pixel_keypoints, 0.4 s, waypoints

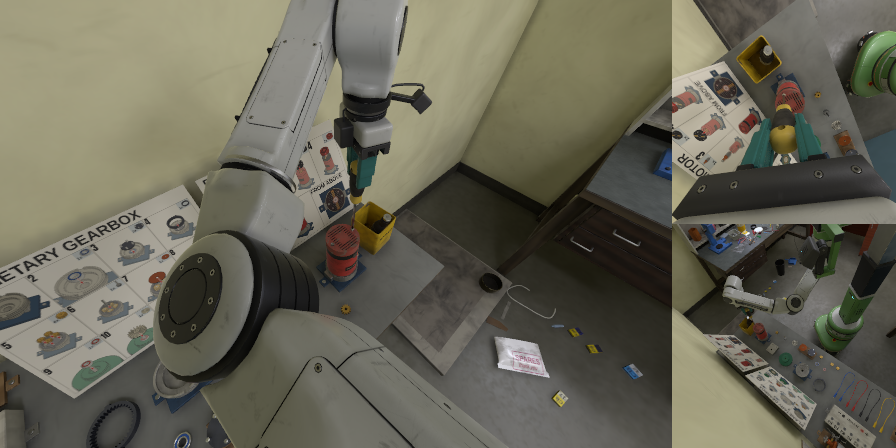R 44 -95 465, 0 61 79, 37 74 -57, 31. Base. Head -6 52. Camera 651, 0 -62 -79

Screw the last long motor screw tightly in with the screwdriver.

R527337504526418495516437510 B500500500
